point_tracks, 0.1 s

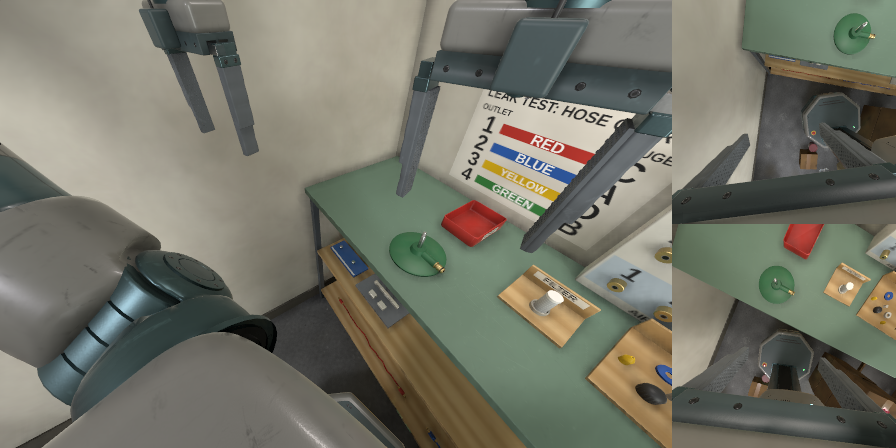R 142 -19 252, 0 71 70, 77 45 -46, 128. L -191 -155 389, 0 71 70, 77 45 -46, 128. Base. Camera 489, 0 -71 -70
0: (523.8, 84.2, 0.168)
1: (401.5, 182.4, 0.286)
2: (538.6, 238.1, 0.218)
10: (194.6, 46.0, 0.305)
11: (250.3, 146.0, 0.355)
12: (203.8, 123.1, 0.423)
base: (0.000, 0.000, 0.000)

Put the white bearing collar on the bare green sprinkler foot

0: (557.6, 104.6, 0.169)
1: (437.0, 200.3, 0.278)
2: (541.0, 244.0, 0.227)
10: (194.4, 46.0, 0.305)
11: (250.2, 146.1, 0.355)
12: (203.7, 123.1, 0.423)
